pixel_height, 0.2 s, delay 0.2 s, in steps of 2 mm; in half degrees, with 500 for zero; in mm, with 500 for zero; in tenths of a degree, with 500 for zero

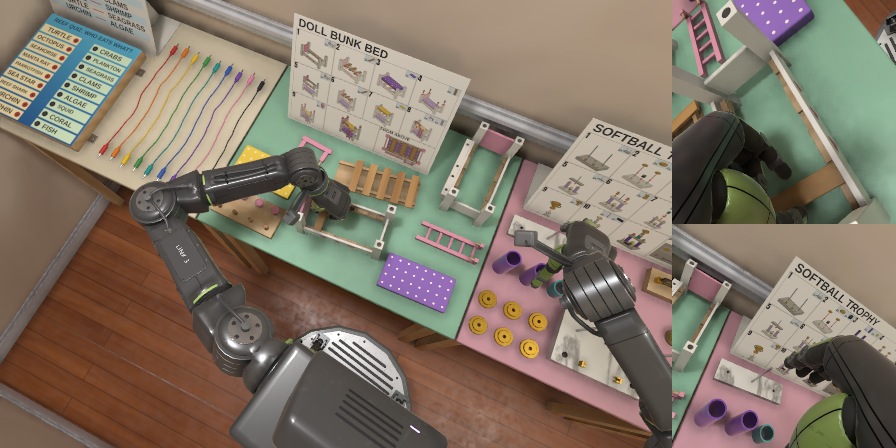R 374 739 182, 0 100 0, 60 0 80, 96, tips 15 -12 123, 21 106 124, 4 106 125, -13 107 122, -28 104 102. L -35 1017 359, -26 96 12, -91 -28 30, 14, tips 15 -26 124, 15 -67 126, 6 -43 74, -10 -40 66, -21 -40 58. Base. Camera 1829, -1 95 31, 100 1 0

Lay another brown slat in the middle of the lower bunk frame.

R552254545500500500500 L338198421496499493501t500501500i500499500m500500500r500500500l500501501 B500500500
